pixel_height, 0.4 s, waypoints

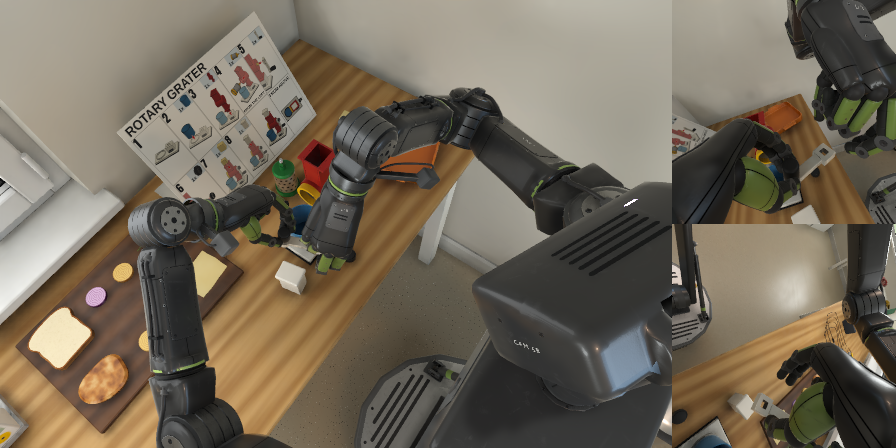R -53 713 341, -26 93 27, -23 21 -95, 46, tips 15 16 124, 23 77 126, 6 77 125, -10 40 66, -22 39 60. L -139 728 368, 36 93 -9, -51 12 -85, 13, tips 18 -32 124, 25 -61 126, 7 -59 125, -10 -43 56, -22 -42 51. Base. Camera 1003, -5 88 46, 100 6 0

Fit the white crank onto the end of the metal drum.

R327241280498498500500t500500500i500500500m500500500r500500500l500500500 L280232275500500500487t501469486i496519493m498516492r500500500l501500501 B500500500
